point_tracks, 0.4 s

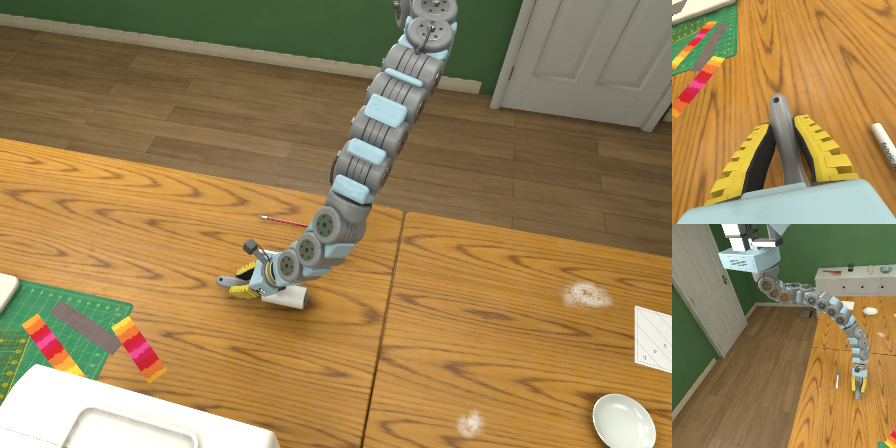R -235 143 1212, -73 25 64, 23 -79 57, 23. Base. Camera 1107, 0 -59 -81
0: (269.4, 273.2, 1.135)
1: (234.3, 290.5, 1.200)
2: (240.4, 275.0, 1.225)
base: (0.000, 0.000, 0.000)

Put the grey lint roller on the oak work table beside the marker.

0: (269.9, 275.6, 1.144)
1: (236.1, 289.8, 1.213)
2: (239.8, 280.3, 1.228)
